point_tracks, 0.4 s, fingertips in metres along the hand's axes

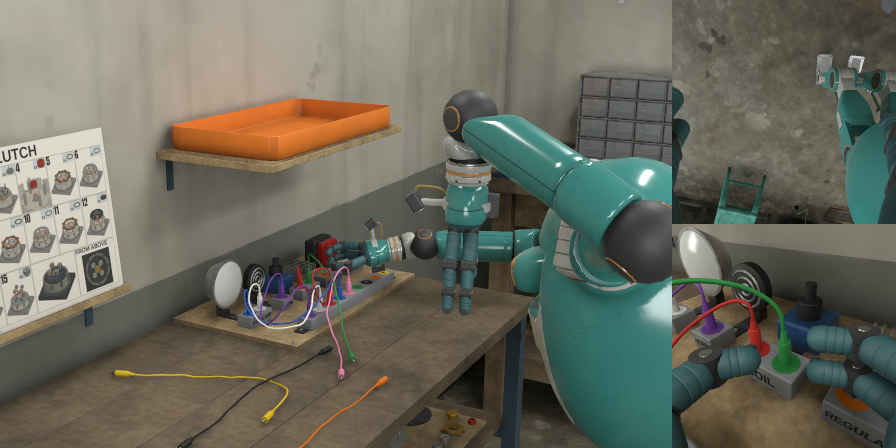R -22 87 2202, -98 17 -4, -9 -29 95, 27, tips 0 -23 129, 12 22 130, -12 21 130. L 177 85 1311, 0 96 26, 26 -25 93, 126, tips 0 75 145, 12 -74 147, -12 -74 147. Base. Camera 752, 0 -96 -26
0: (376.2, 251.6, 2.207)
1: (326.2, 263.8, 2.180)
2: (324.5, 257.1, 2.224)
3 thumb: (0.000, -0.023, 0.129)
4 index: (0.012, 0.022, 0.130)
5 middle: (-0.012, 0.021, 0.130)
10: (466.3, 200.1, 1.279)
11: (470.0, 268.6, 1.379)
12: (455.4, 302.0, 1.243)
13 thumb: (0.000, 0.075, 0.145)
14 index: (0.012, -0.074, 0.147)
15 middle: (-0.012, -0.074, 0.147)
base: (0.000, 0.000, 0.000)

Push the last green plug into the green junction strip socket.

0: (382.1, 250.6, 2.206)
1: (331.9, 262.8, 2.181)
2: (330.6, 256.1, 2.226)
10: (466.1, 200.1, 1.280)
11: (469.8, 268.6, 1.379)
12: (455.2, 302.0, 1.243)
